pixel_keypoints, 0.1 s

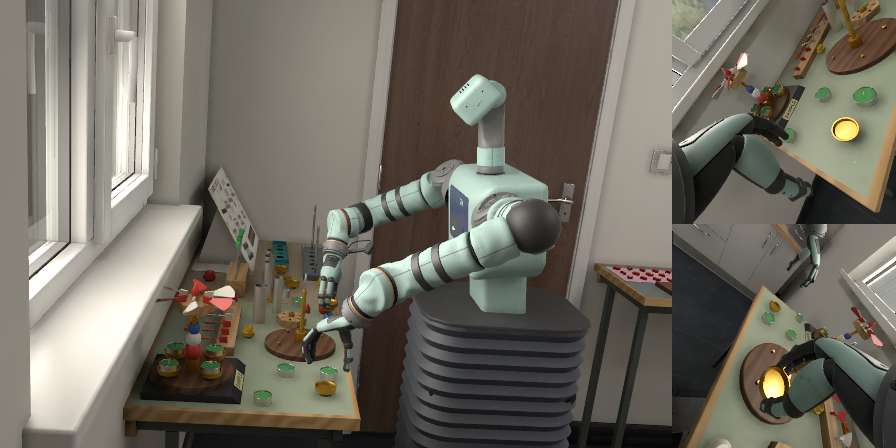R -18 191 1723, -9 97 24, -33 20 -92, 39, tips 12 11 104, 20 62 105, 6 63 105. L -14 267 1357, -9 97 23, 93 16 -33, 61, tips 12 -2 105, 20 -76 105, 5 -76 105. Base. Camera 689, 9 -97 -23

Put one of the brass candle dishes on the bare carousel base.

R492566495490631491486640498t500514498i499496499m500492498 L497616500510709501474696499t500499500i500500500m500500500 B500500500
